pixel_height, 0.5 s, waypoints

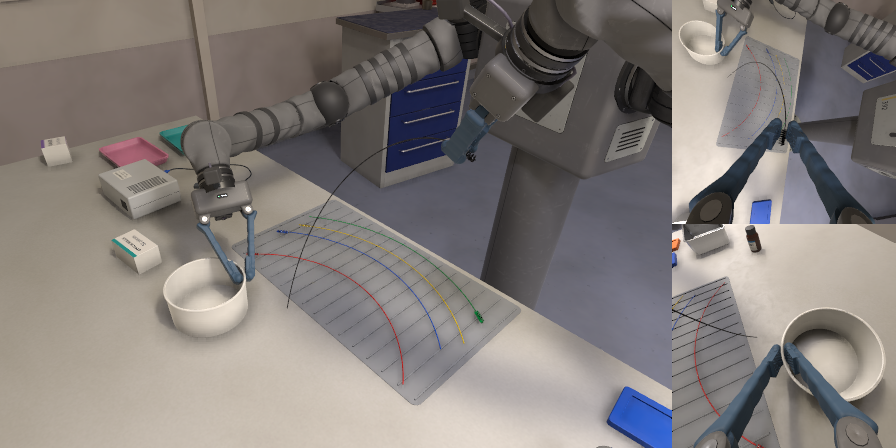R -157 513 598, 31 68 -66, -91 0 -42, 2. L 156 231 517, -17 81 57, 70 -31 64, 8. Camera 567, 0 56 83, 100 -1 0

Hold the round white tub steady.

R242274054500500500498 L381039446547453469492
